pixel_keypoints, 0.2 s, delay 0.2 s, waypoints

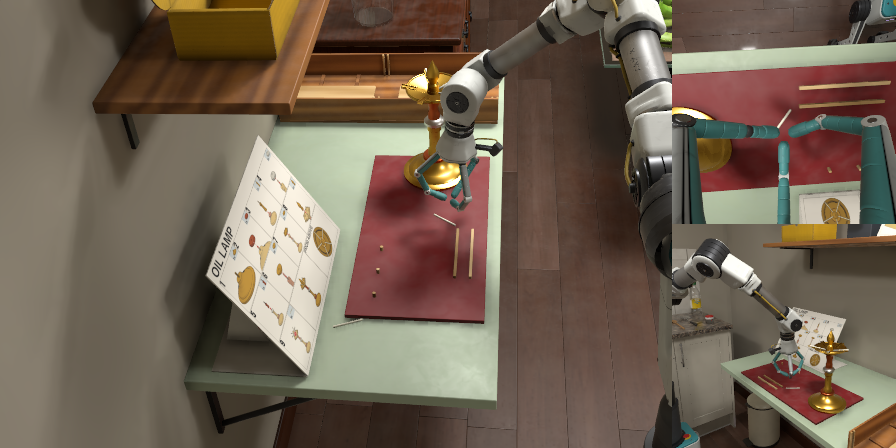R 249 -36 1945, -2 77 64, -67 47 -58, 14, tips 0 -13 168, 12 7 168, -12 7 167. Base. Camera 2134, -10 -75 -65

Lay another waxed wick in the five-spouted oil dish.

R616430509615488509604500508t500500500i500500500m500500500 B500501500
